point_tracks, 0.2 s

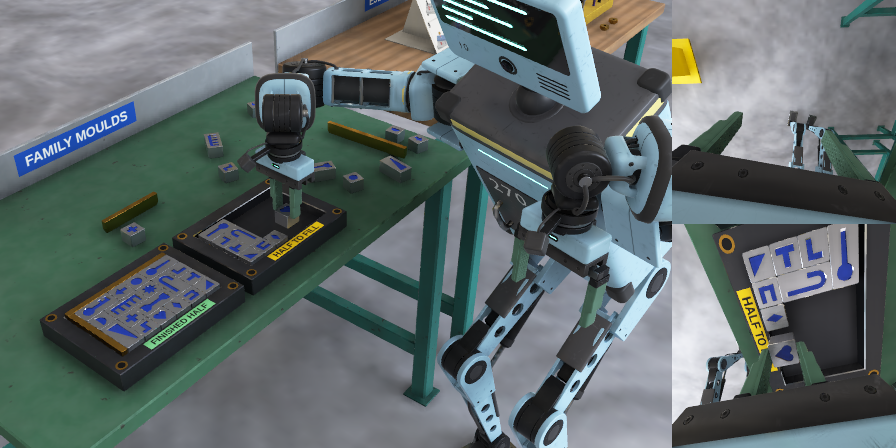R -98 -33 1620, 0 82 58, -77 -37 52, 35. L 296 95 1123, 0 82 57, -60 -46 66, 110. Base. Camera 997, 0 -82 -57
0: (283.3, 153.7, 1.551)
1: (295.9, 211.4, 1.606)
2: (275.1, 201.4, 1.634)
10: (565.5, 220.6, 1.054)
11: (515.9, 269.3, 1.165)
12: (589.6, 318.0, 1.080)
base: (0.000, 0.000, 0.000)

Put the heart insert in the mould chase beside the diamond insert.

0: (283.0, 153.8, 1.549)
1: (289.2, 208.4, 1.612)
2: (281.4, 204.8, 1.623)
10: (565.7, 220.3, 1.054)
11: (516.0, 269.0, 1.165)
12: (589.7, 317.7, 1.080)
